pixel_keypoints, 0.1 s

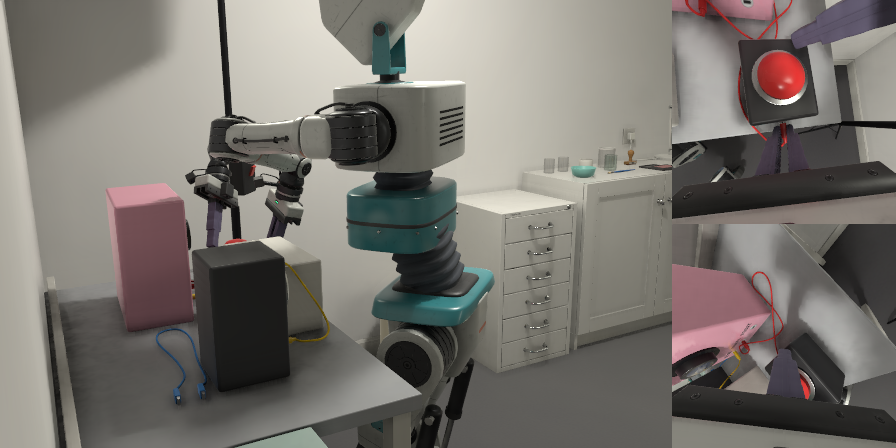R -319 49 1674, -2 94 -34, 47 31 83, 0. L -175 84 1712, -30 91 30, -45 -41 79, 11. Base. Camera 520, -3 -97 -23

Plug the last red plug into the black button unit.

R380464500374527500379530500 L442485498428544495430550500
